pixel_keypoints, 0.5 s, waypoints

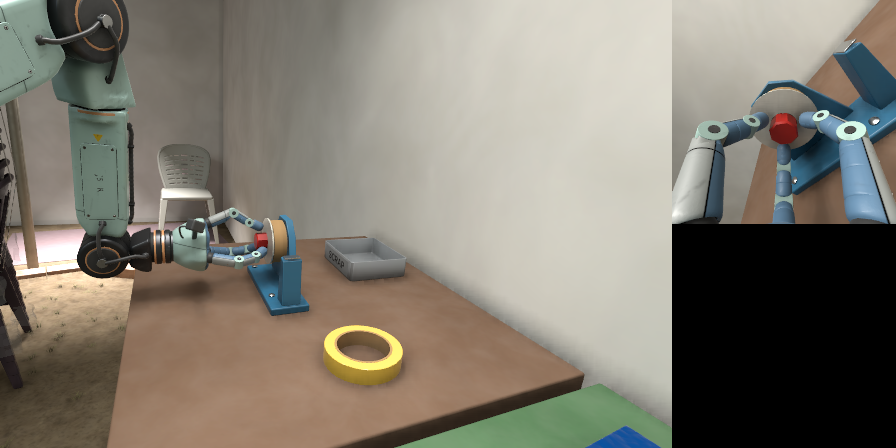R -153 34 743, 91 -3 40, -2 99 12, 41, tips 0 -28 146, 24 14 147, -25 14 146. Base. Camera 327, 8 -96 -25

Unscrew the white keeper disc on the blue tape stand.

R354530499420507502420543497t500508500i494496500m507497500
